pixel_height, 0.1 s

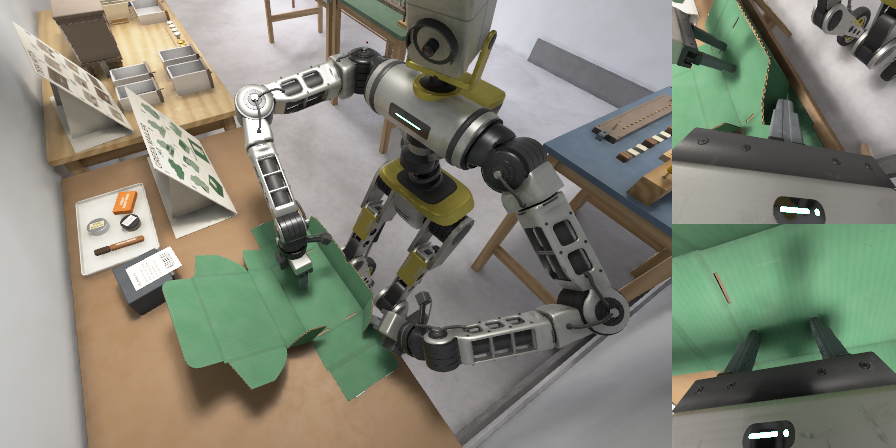R -85 791 446, 0 100 0, 53 0 -85, 71. L 116 758 302, -47 70 54, 73 65 -20, 0. Base. Camera 806, 2 79 62, 100 -3 0

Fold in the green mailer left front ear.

R296274003500499500501 L359315056499504497500 B500500500
